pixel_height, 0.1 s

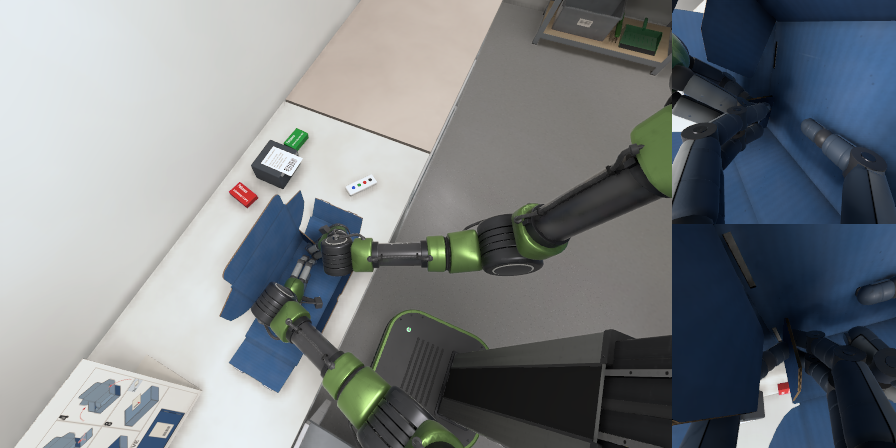R -95 868 338, -50 84 21, -57 -14 -81, 0, tips 0 -2 142, 12 12 147, -12 11 148. L -114 867 262, 28 58 77, -21 81 -54, 36, tips 0 26 145, 12 -25 146, -12 -28 147. Base. Camera 903, -4 91 42, 100 4 0

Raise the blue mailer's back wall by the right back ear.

R315244029500500500500t500517490i500479489m500483493 L307267058504500495584t500561491i500469500m500473500 B500500500
